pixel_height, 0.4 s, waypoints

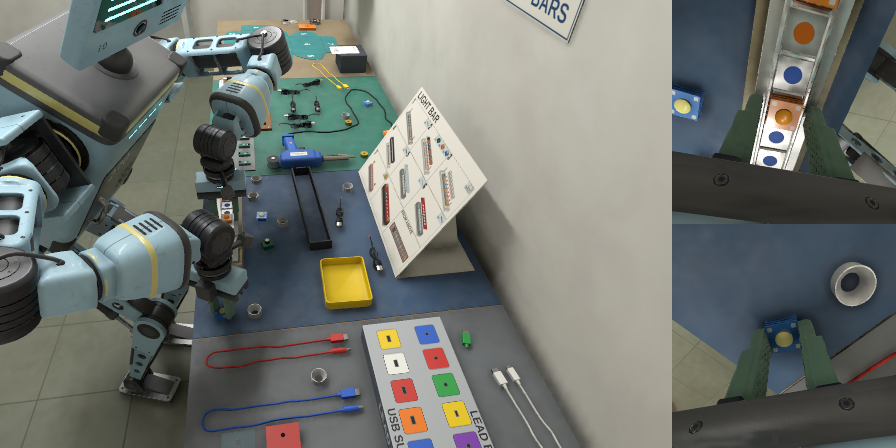R -200 751 581, 0 100 0, 93 0 -37, 25. L -240 735 853, 0 100 0, -99 0 -17, 36. Base. Camera 770, 3 66 75, 100 -4 0

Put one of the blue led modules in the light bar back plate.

R220301040500499500495 L226202070500502500500 B500500500
